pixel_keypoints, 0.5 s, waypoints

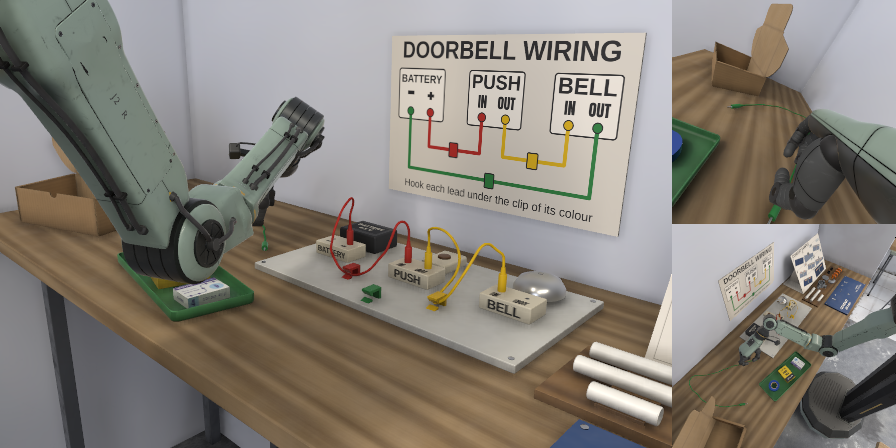R -169 -7 1169, -19 91 37, -37 -42 83, 10, tips 22 36 129, 24 77 130, 8 52 89, -14 48 80. Camera 377, 0 -96 -29

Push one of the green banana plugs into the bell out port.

R413408475423497492411488488t500500500i500500500m500500500r500500500
